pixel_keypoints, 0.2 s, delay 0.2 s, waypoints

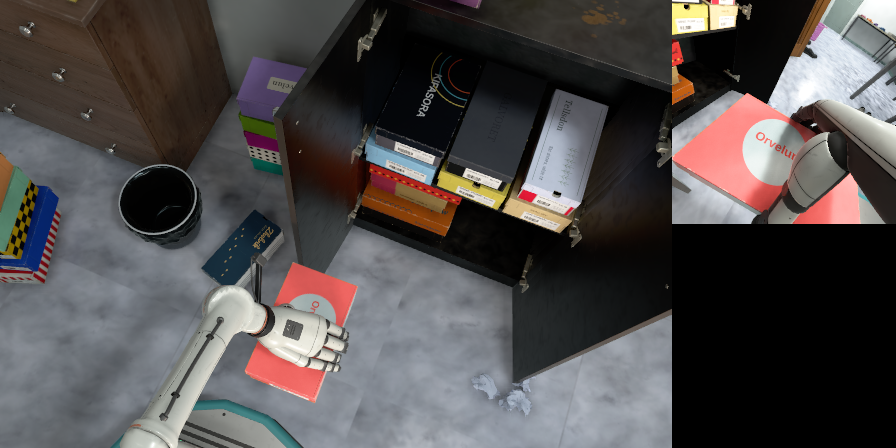R -70 237 1315, -2 24 97, 95 29 -5, 136, tips 23 -27 168, 30 157 171, 6 152 177, -18 151 172, -39 159 137. Base. Camera 1871, 0 -38 -92

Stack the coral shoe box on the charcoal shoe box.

R466642465t495512503i499485505m501487501r501490503 B500500500
